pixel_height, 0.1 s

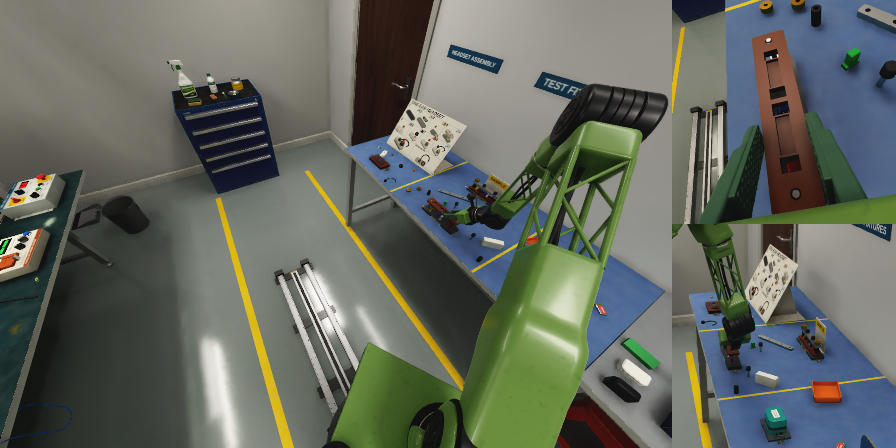R 550 823 764, -34 68 65, 88 0 47, 40. Base. Camera 892, 0 76 65, 100 0 0

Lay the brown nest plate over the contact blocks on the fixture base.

R447214064500500500491 B500500500
